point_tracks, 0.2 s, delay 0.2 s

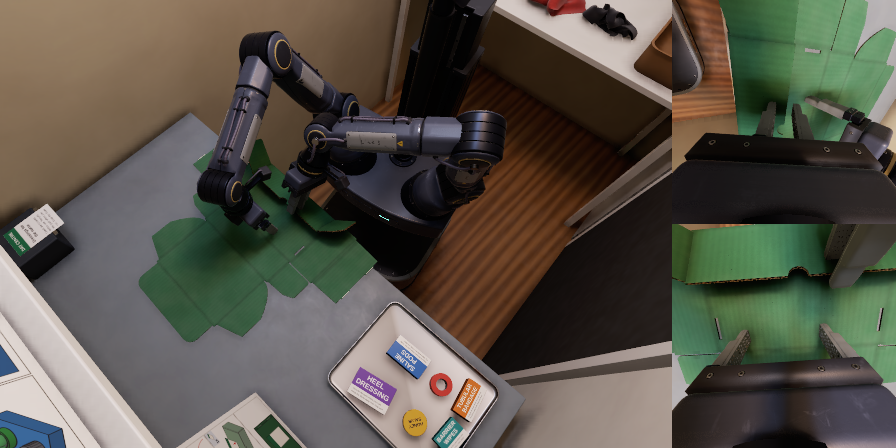R -197 -19 1029, 16 24 96, 73 62 -28, 100. L -100 -44 1010, -33 67 66, -60 39 -70, 23. Base. Camera 947, 0 -41 -91
0: (238.9, 202.0, 0.914)
1: (241.6, 201.4, 1.046)
2: (273.5, 230.5, 1.012)
10: (308.6, 168.5, 0.930)
11: (289.0, 208.3, 0.995)
12: (300.4, 202.1, 1.025)
base: (0.000, 0.000, 0.000)

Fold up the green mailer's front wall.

0: (239.8, 203.3, 0.922)
1: (242.8, 202.0, 1.053)
2: (274.6, 230.9, 1.020)
10: (307.5, 173.6, 0.943)
11: (288.6, 212.9, 1.007)
12: (300.1, 206.4, 1.038)
